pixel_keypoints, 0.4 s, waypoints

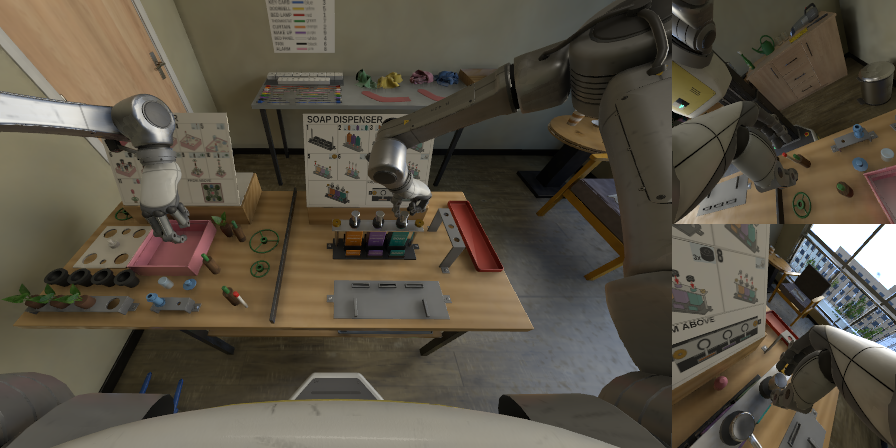R 208 -39 675, 0 64 77, 95 -24 20, 30, tips 15 27 134, 25 73 135, 7 73 135, -11 43 72. L -368 7 528, 0 64 77, -20 -75 63, 41, tips 14 -22 134, 26 -79 136, 6 -79 135, -11 -43 71. Base. Head 0 50. Camera 683, 0 -64 -77

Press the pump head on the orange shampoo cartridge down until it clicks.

R577437509561485511573481507t501505500i500492500m500495500r501500500 L311445500347488504340520495t500501500m500500500r500500500 B500500500 E500500
